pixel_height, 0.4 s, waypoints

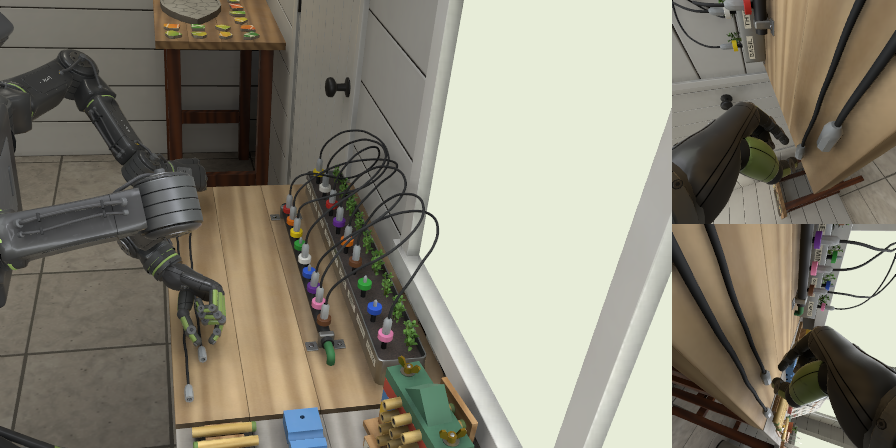R -156 903 1037, 19 61 -77, 97 -1 23, 3, tips 15 34 123, 16 60 124, 6 44 73, -10 40 65, -22 39 59. L -274 905 1569, -18 61 77, -97 0 -24, 10, tips 15 -29 124, 15 -65 126, 6 -43 74, -10 -40 66, -21 -39 60. Base. Camera 936, 5 53 85, 100 -9 0

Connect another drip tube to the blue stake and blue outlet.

R204346011500500500507t500495502i499505501m500500502r500500501l500500501 L187195011500500500500t500500500i500500500m500500500r500500500l500500500 B500500500
